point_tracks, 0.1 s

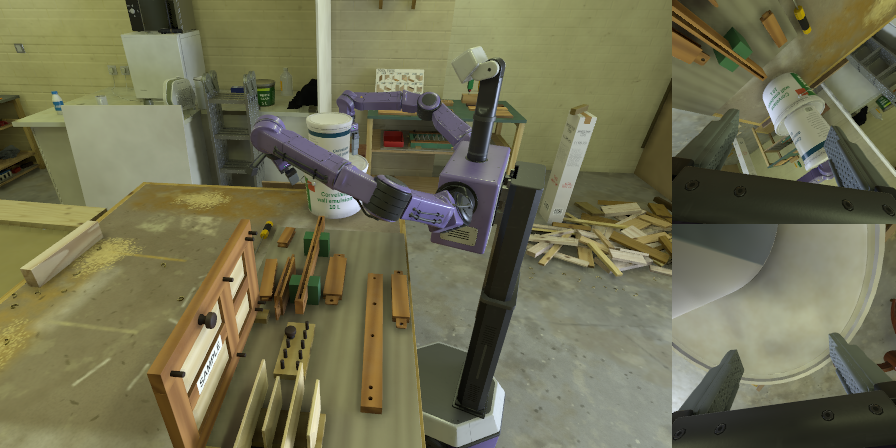R 49 -335 1782, 0 87 49, -64 -38 67, 94. L -152 -169 1187, 7 26 96, -57 -78 25, 94. Base. Camera 866, 0 -86 -51
0: (346.2, 121.5, 1.723)
1: (354.5, 151.5, 1.744)
2: (337.6, 145.1, 1.820)
10: (275.1, 148.8, 1.071)
11: (273.9, 152.2, 1.201)
12: (294.3, 180.9, 1.172)
base: (0.000, 0.000, 0.000)

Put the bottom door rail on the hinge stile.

0: (346.1, 121.6, 1.717)
1: (354.5, 151.6, 1.742)
2: (337.2, 144.9, 1.816)
10: (275.1, 149.1, 1.069)
11: (273.9, 152.5, 1.200)
12: (294.3, 181.2, 1.171)
base: (0.000, 0.000, 0.010)
